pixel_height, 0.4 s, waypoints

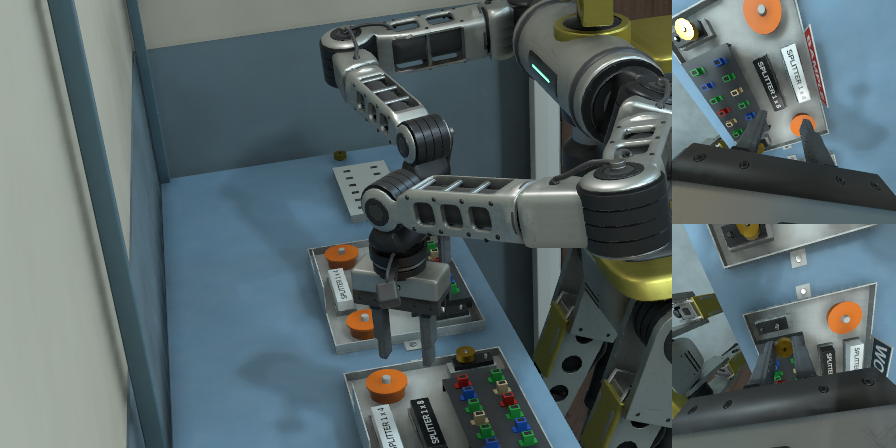R 61 812 1403, 0 100 1, -99 0 -16, 23. L 12 785 1167, 0 100 0, -91 0 41, 47. Base. Camera 897, -4 46 89, 100 10 0

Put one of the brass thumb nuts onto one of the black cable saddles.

R441286065499500500494 L406349112
